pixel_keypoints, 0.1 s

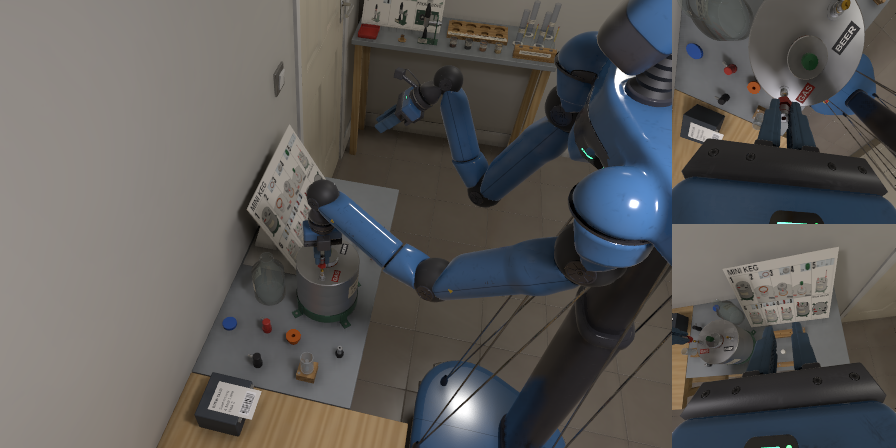R 128 -281 1492, -71 38 59, 18 -71 68, 24. L -37 88 1399, -3 69 72, 99 -7 10, 14. Base. Camera 1355, 2 -68 -73

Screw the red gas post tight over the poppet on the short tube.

R578316499 L485503500489549499482550500 B500500500
